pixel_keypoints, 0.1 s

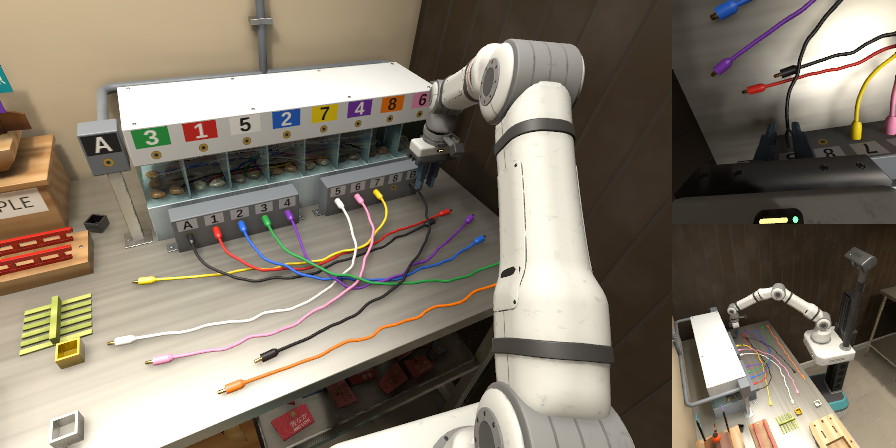R 227 -106 969, -7 75 65, -93 19 -31, 21. Base. Camera 615, 7 -75 -65

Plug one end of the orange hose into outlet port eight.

R616383460611447460595448467 B500500500
